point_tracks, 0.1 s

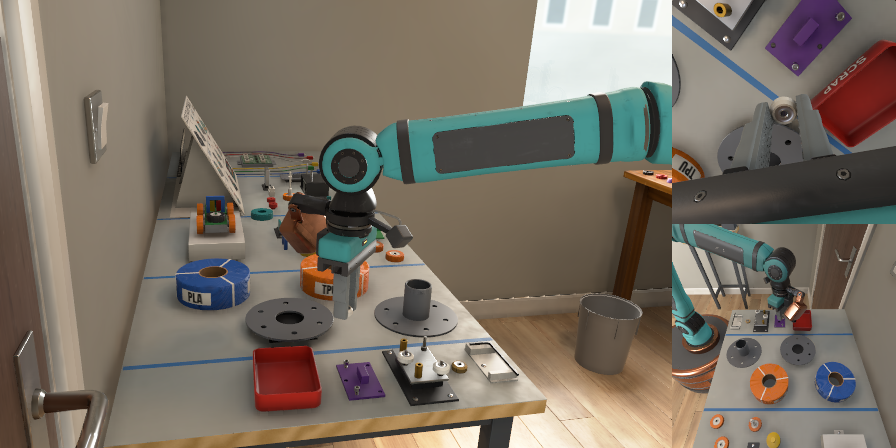R 14 123 870, -4 95 32, -41 28 -87, 23. Base. Camera 494, 4 -95 -32
0: (348.3, 229.5, 0.832)
1: (349.9, 299.5, 0.889)
2: (338.7, 310.8, 0.851)
base: (0.000, 0.000, 0.000)

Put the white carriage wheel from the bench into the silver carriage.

0: (402.1, 236.1, 0.841)
1: (395.4, 305.1, 0.897)
2: (396.9, 316.4, 0.861)
